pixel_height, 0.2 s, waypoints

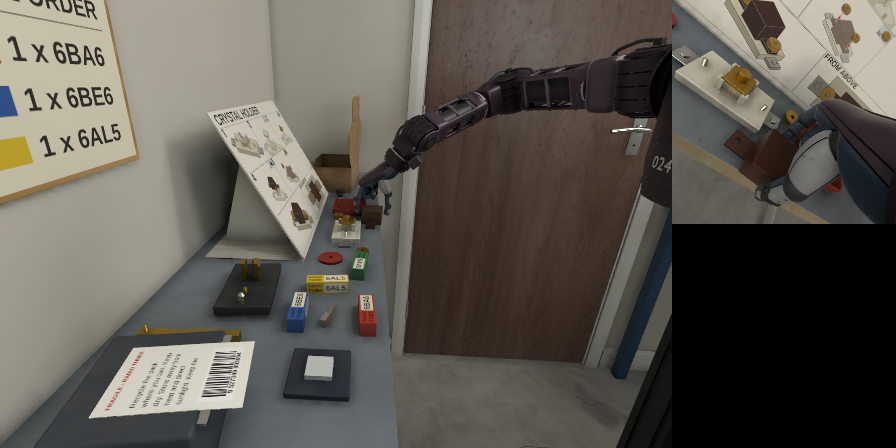R 84 281 790, 0 100 0, -99 0 17, 37, tips 13 5 105, 13 72 106, 6 37 54, -8 34 49, -18 34 44. Base. Camera 310, 0 37 93, 100 0 0

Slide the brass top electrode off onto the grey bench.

R371208031500500500501t500499500i500502500m500500506r500499505l500499504 B500500500
